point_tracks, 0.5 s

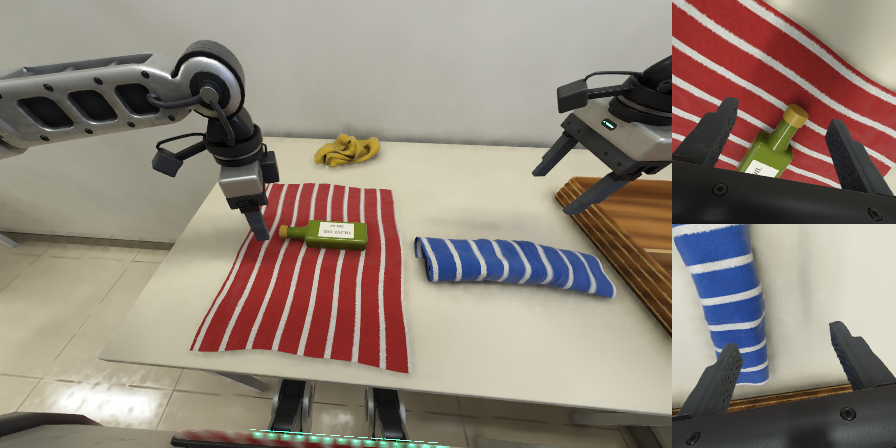R 359 -60 361, 0 59 80, -4 -80 59, 75. L -131 -15 395, 0 66 75, -22 -73 64, 75. Base. Head 3 49. Camera 384, 0 -66 -75
0: (638.9, 112.2, 0.265)
1: (577.7, 208.6, 0.333)
2: (540.3, 166.8, 0.390)
10: (239.1, 154.0, 0.305)
11: (260.7, 196.9, 0.426)
12: (261.1, 235.4, 0.364)
base: (0.000, 0.000, 0.000)
head: (0.052, 0.850)

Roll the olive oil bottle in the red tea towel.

0: (613.6, 112.9, 0.274)
1: (558.7, 205.8, 0.343)
2: (526.2, 167.1, 0.398)
10: (241.2, 150.4, 0.314)
11: (262.5, 194.1, 0.433)
12: (261.5, 229.4, 0.375)
